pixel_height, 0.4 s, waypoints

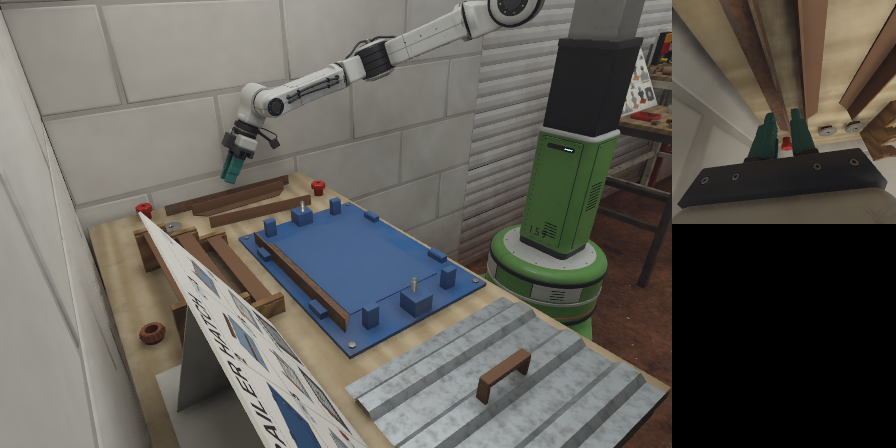R -311 426 1080, -42 87 -27, 53 0 -85, 22. Base. Camera 493, -2 48 88, 100 4 0

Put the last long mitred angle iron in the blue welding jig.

R230189027 B500500500
